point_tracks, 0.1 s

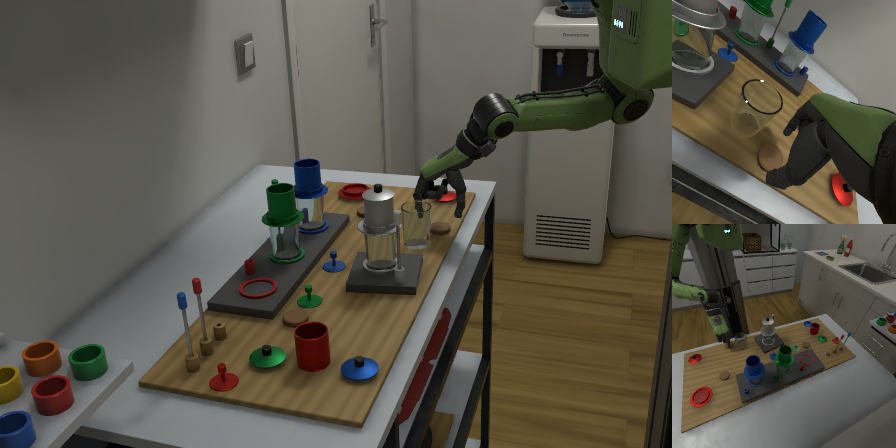R 208 -28 1563, 7 90 42, -95 -7 30, 39, tips 15 10 125, 15 83 125, 6 44 74, -10 40 67. Base. Camera 709, -6 -90 -42
0: (438.1, 153.0, 1.513)
1: (453.2, 210.2, 1.555)
2: (424.3, 208.3, 1.572)
3: (0.015, 0.010, 0.125)
4: (0.015, 0.083, 0.125)
5: (0.006, 0.044, 0.074)
6: (-0.010, 0.040, 0.067)
base: (0.000, 0.000, 0.000)

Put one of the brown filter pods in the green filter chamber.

0: (438.0, 153.5, 1.513)
1: (452.9, 210.6, 1.555)
2: (424.2, 208.7, 1.572)
4: (0.015, 0.084, 0.125)
5: (0.006, 0.043, 0.075)
